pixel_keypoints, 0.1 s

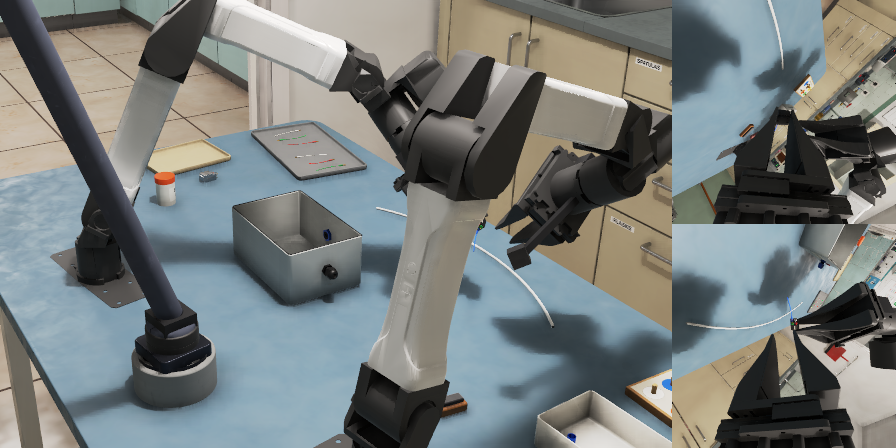R 224 9 1226, -41 19 89, -72 -67 -18, 24. L 193 -14 1311, 54 82 -21, 69 -57 -45, 16. Camera 694, 1 -90 -45

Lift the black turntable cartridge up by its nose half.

R727481502680524502660493503 L590379500647473501629493499
